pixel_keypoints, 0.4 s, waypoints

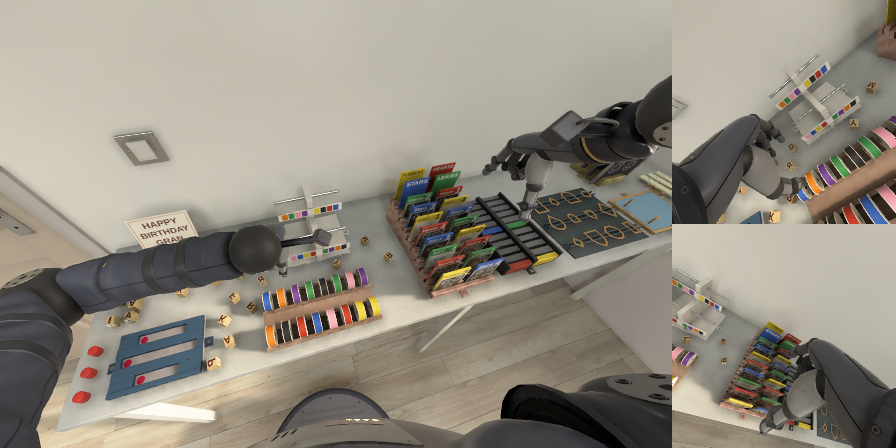R 299 -59 437, 0 64 77, -13 -76 64, 72, tips 15 -12 123, 16 105 124, 6 43 74, -10 40 67, -21 39 59. L -125 79 578, 0 64 77, 22 75 -62, 40, tips 15 -9 124, 15 -84 125, 6 -43 74, -10 -40 66, -21 -39 60. Base. Camera 1506, 0 -64 -77

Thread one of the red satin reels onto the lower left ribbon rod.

R711353500681475504654425497t500500500i500500500m500500500r500500500l500500500 L458605579466651572462620561t500500500i500500500m500500500l500500500
